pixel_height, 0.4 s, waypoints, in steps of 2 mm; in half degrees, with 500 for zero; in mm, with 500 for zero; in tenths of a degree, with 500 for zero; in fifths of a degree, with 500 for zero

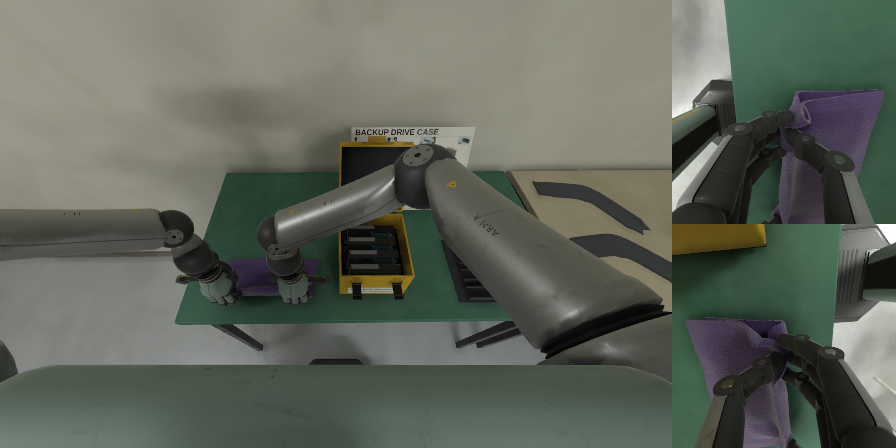R -108 708 245, 1 100 2, 0 2 -100, 3, tips 0 -11 145, 23 2 146, 0 10 148, -23 2 146. L -307 707 244, -1 100 0, 0 0 100, 2, tips 0 10 145, 23 2 145, 0 -10 147, -23 -2 145. Base. Head 0 55. Camera 1554, 0 82 57, 100 0 0

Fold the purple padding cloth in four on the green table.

R298306412500500500497t500508496i500499499m500493497r500499499 L229307413500500500498t500492496i500498500m500506497r500501499 B500500500
